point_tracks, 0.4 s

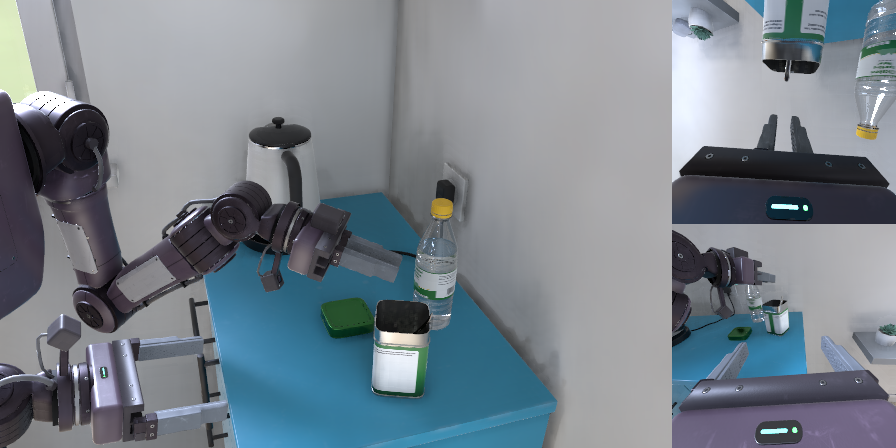R -151 174 688, 90 -3 43, 40 44 -80, 106. L 70 54 781, 93 35 -9, 26 -46 85, 19. Camera 614, 1 -88 -48
0: (88.9, 391.6, 0.636)
1: (190.9, 342.5, 0.739)
2: (215.7, 413.8, 0.638)
10: (302.7, 232.8, 0.792)
11: (391.5, 257.4, 0.797)
12: (386.0, 273.0, 0.764)

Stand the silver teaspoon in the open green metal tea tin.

0: (88.8, 391.3, 0.636)
1: (190.7, 342.4, 0.738)
2: (215.5, 413.7, 0.637)
10: (289.1, 211.9, 0.780)
11: (382.5, 225.0, 0.776)
12: (376.5, 239.6, 0.743)
